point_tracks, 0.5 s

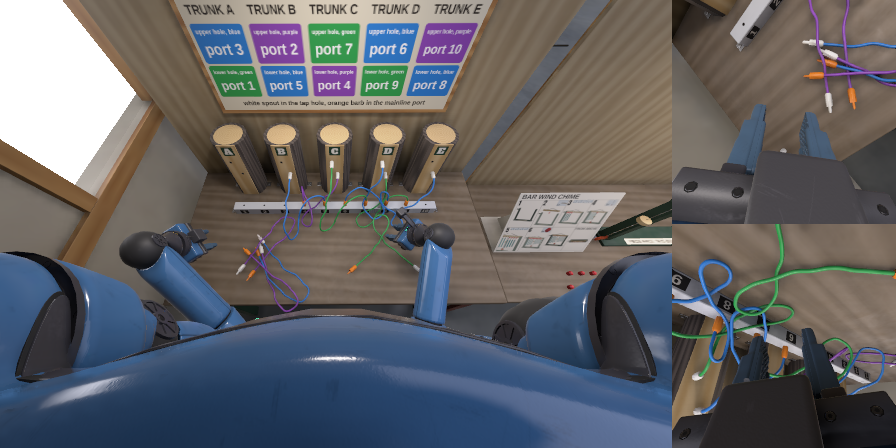R 208 32 814, -30 -1 95, -61 77 -19, 36. L -388 48 677, -2 -2 100, 54 84 2, 36. Base. Head 0 62. Camera 1738, 0 -47 -88
0: (413.6, 233.6, 0.699)
1: (396.8, 225.8, 0.819)
2: (388.1, 237.8, 0.809)
10: (178.8, 243.4, 0.557)
11: (211.0, 246.9, 0.677)
12: (200.6, 231.3, 0.676)
base: (0.000, 0.000, 0.000)
head: (0.000, 1.081)

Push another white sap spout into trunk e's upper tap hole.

0: (415.2, 250.8, 0.612)
1: (403.7, 247.5, 0.735)
2: (398.5, 263.5, 0.722)
10: (181.0, 242.1, 0.557)
11: (213.0, 245.9, 0.677)
12: (202.9, 230.1, 0.676)
